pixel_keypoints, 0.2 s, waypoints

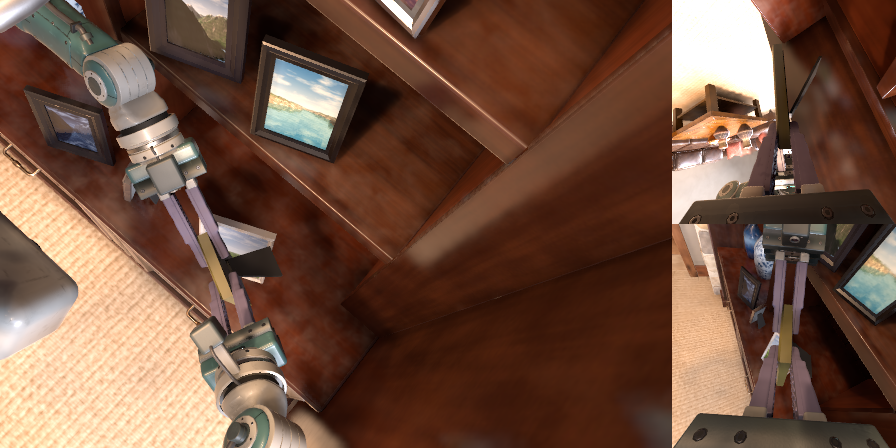R -136 78 647, -32 -53 79, 91 -41 9, 14. L -156 35 657, 35 86 38, 91 -41 9, 14. Camera 1048, 17 -29 -94

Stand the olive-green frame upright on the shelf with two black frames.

R407698500365609498414576502 L331412500383535499368546501
